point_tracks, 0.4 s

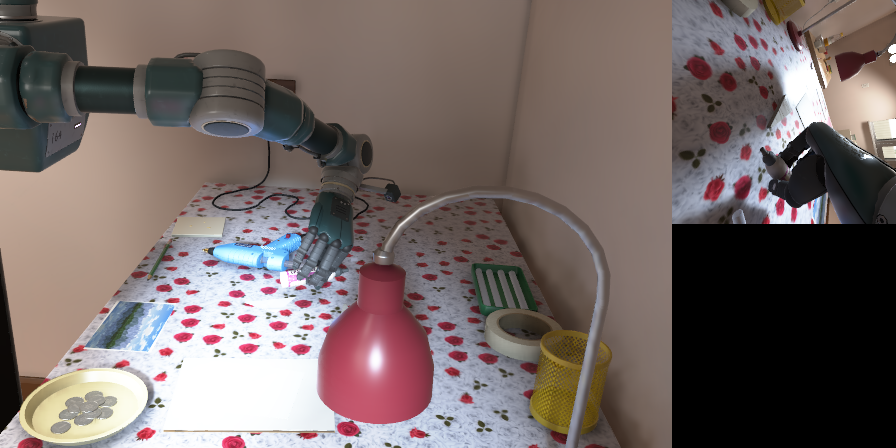R -34 89 1088, -46 86 23, 22 35 -91, 19, tips 15 21 125, 22 54 127, 4 58 124, -13 54 123, -27 52 109. Camera 1249, 4 -93 -36
0: (348.4, 214.3, 1.061)
1: (312.4, 271.9, 1.106)
2: (316.9, 282.1, 1.070)
3: (0.015, 0.021, 0.125)
4: (0.022, 0.054, 0.127)
5: (0.004, 0.058, 0.124)
6: (-0.013, 0.054, 0.123)
7: (-0.027, 0.052, 0.109)

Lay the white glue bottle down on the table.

0: (351.2, 218.3, 1.064)
1: (313.4, 276.2, 1.101)
2: (316.3, 282.7, 1.079)
3: (0.016, 0.048, 0.117)
4: (0.021, 0.047, 0.124)
5: (0.004, 0.056, 0.123)
6: (-0.012, 0.049, 0.121)
